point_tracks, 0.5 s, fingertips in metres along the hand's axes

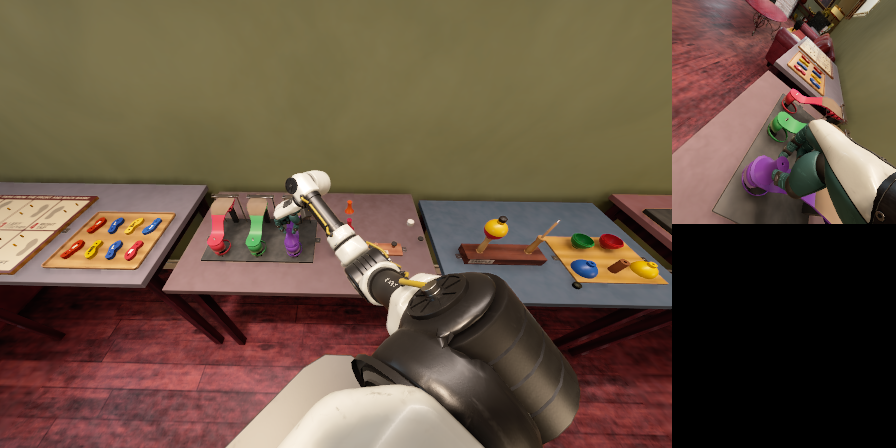R -166 23 814, 0 69 73, -100 -2 2, 6, tips 15 31 124, 16 60 125, 7 45 63, -10 42 56, -22 42 51. Base. Head -44 46. Camera 758, 0 -69 -73
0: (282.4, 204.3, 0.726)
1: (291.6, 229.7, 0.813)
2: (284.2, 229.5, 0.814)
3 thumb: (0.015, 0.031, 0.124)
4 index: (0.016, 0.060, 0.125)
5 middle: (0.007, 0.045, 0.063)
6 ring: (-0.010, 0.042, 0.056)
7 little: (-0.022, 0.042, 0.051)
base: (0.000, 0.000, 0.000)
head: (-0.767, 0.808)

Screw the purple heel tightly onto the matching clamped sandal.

0: (282.4, 204.7, 0.728)
1: (290.1, 231.3, 0.811)
2: (286.0, 228.9, 0.819)
3 thumb: (0.017, 0.049, 0.118)
4 index: (0.019, 0.042, 0.118)
6 ring: (-0.010, 0.042, 0.057)
head: (-0.765, 0.808)
